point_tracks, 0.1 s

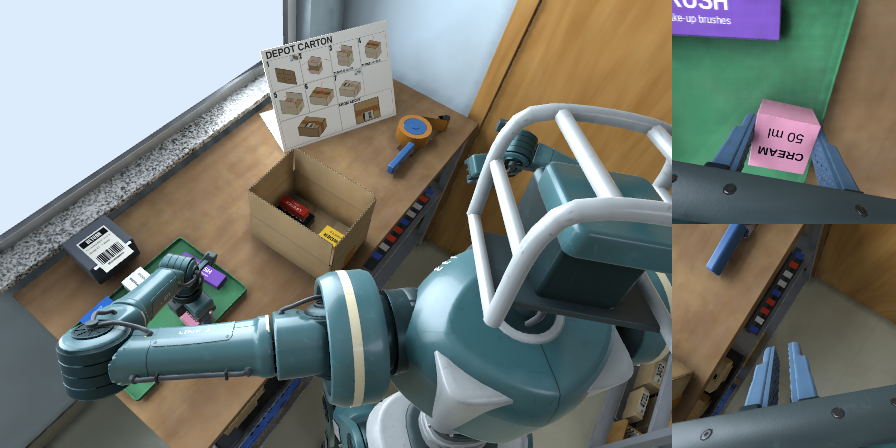R 344 -112 1108, -12 19 97, 99 -8 13, 12. L -323 208 1046, -8 56 82, 76 57 -32, 54. Base. Camera 1038, 9 -56 -82
0: (497.1, 161.6, 0.991)
1: (468.2, 177.8, 1.105)
2: (480.5, 177.0, 1.110)
10: (186.3, 289.8, 0.947)
11: (207.1, 322.5, 1.035)
12: (186.0, 302.6, 1.058)
base: (0.000, 0.000, 0.000)

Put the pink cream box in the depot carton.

0: (497.1, 161.6, 0.991)
1: (468.2, 177.8, 1.106)
2: (480.5, 177.0, 1.110)
10: (186.3, 289.7, 0.947)
11: (205.8, 321.2, 1.036)
12: (187.2, 303.6, 1.056)
